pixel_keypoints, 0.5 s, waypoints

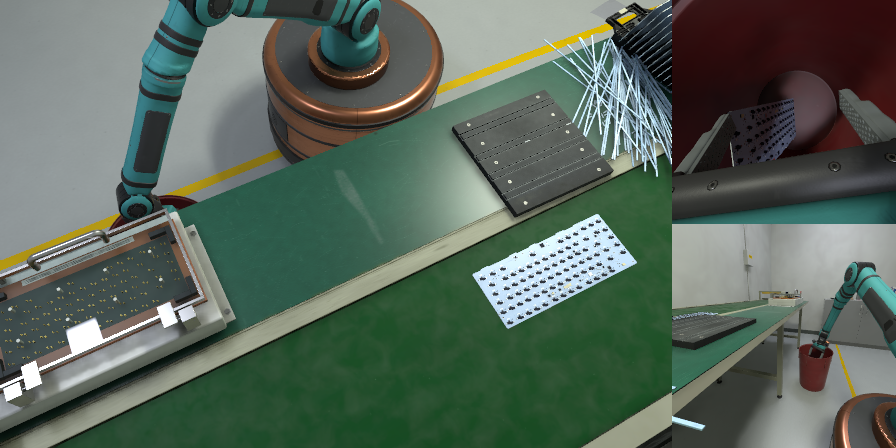R -431 60 1591, 34 55 76, -15 83 -53, 110. Camera 1780, 3 -47 -88

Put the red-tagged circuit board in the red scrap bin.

R314469453347478457332538455
